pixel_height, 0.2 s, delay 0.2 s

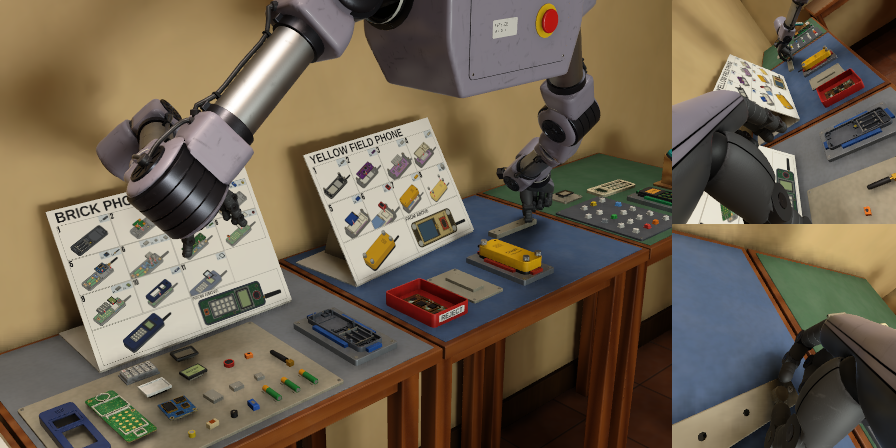R 458 755 1933, 0 100 0, 26 0 97, 10, tips 16 29 109, 22 64 110, 5 43 74, -11 40 66, -27 38 59. L -223 518 1300, 14 99 11, -64 17 -75, 96, tips 15 12 123, 26 -105 124, 5 -106 125, -16 -106 122, -40 -102 103. Base. Camera 767, -1 36 93, 100 3 0

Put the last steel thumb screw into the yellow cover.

R527220010500500500497t500504500i500496500m500500500r500500500l500500499 L212233249t500500500m500500500 B500500500
